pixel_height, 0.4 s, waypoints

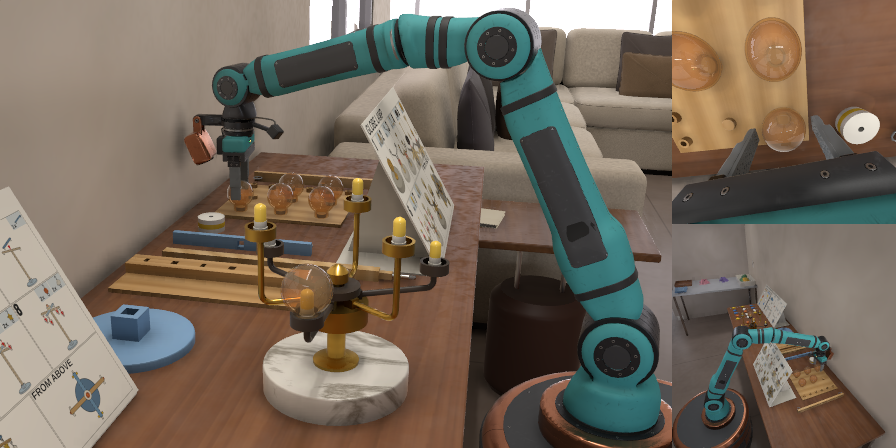R -198 482 1633, 0 100 0, -9 0 -100, 73. Base. Camera 537, 1 32 95, 100 -2 0

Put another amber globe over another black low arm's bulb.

R239192046500500500500 B500500500
